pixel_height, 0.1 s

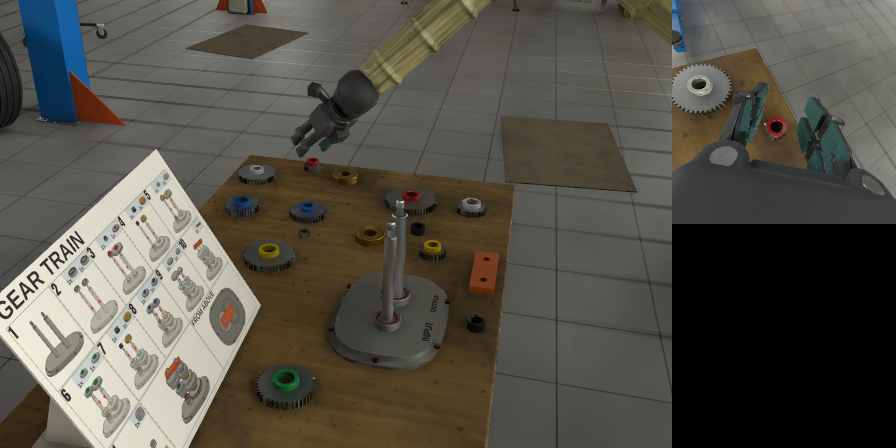R -52 622 1521, -42 69 58, 82 1 58, 50. Base. Camera 688, 0 48 88, 100 -1 0

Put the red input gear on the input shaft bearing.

R310150044 B500500500
